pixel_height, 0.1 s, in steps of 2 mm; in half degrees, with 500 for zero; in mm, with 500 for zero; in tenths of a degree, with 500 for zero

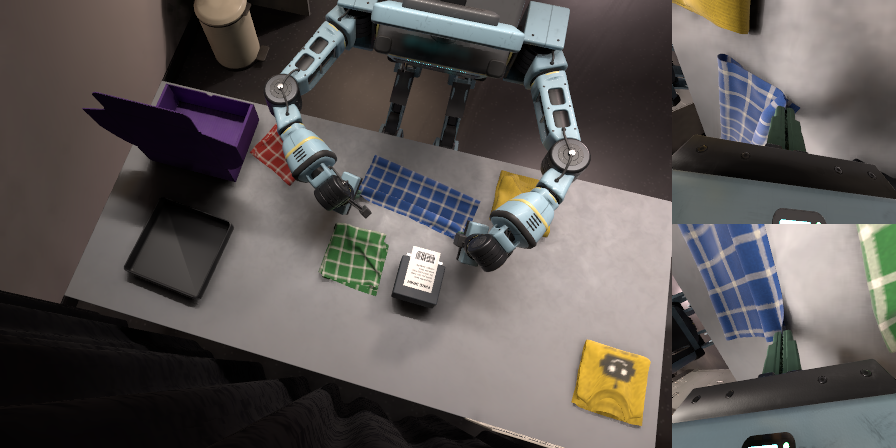R 6 1313 507, 30 89 33, -39 43 -81, 1. L 305 1312 371, -8 89 45, -26 42 -87, 1. Base. Camera 2142, -4 95 30, 100 4 0

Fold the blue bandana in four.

R356189423498499501499 L462232424497501500499
